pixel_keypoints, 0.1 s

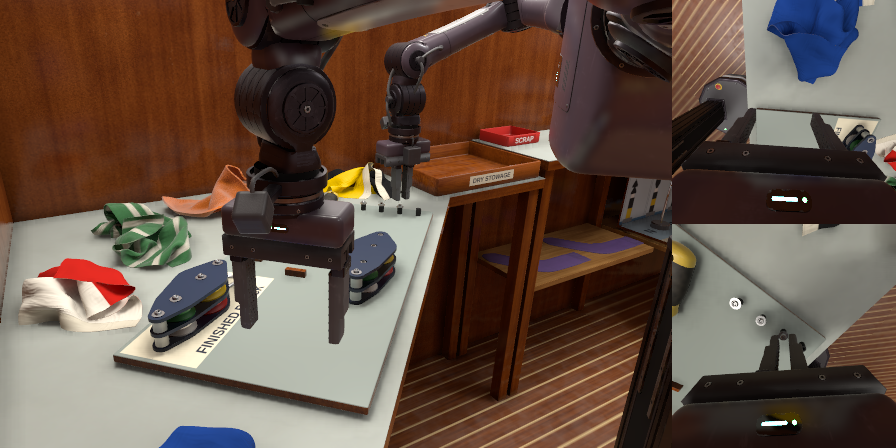R 145 -67 1124, 0 93 37, 90 -16 40, 13. L -43 94 490, -1 93 37, -96 -11 26, 79. Base. Camera 416, 0 -93 -37

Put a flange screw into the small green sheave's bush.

R565381503 L450470500409630500504655500
